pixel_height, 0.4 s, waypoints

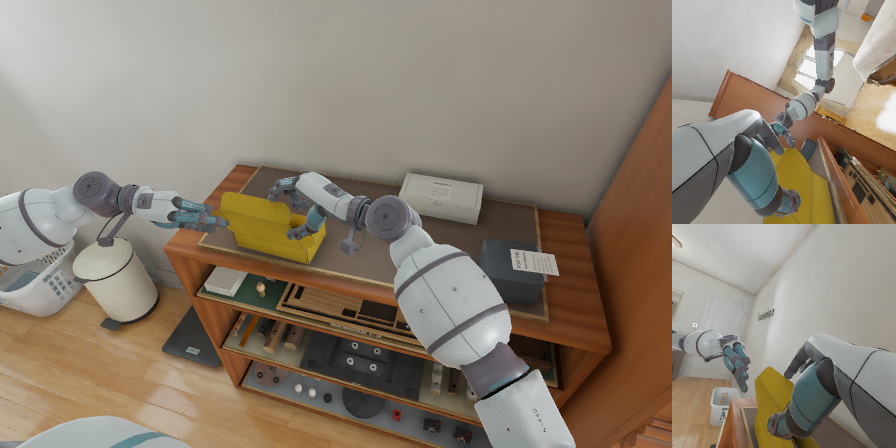R -135 521 606, -70 67 24, -42 -67 61, 43, tips 21 14 154, 22 101 155, 9 54 93. L -301 560 622, 77 60 19, -61 63 48, 42, tips 22 -15 153, 22 -100 155, 8 -54 93. Base. Camera 715, -3 68 74, 100 5 0

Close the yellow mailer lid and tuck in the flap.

R284214191500500500499t500500500i500499499m500500501 L213224155500500500501t500500500i500500500m500500501 B500500500
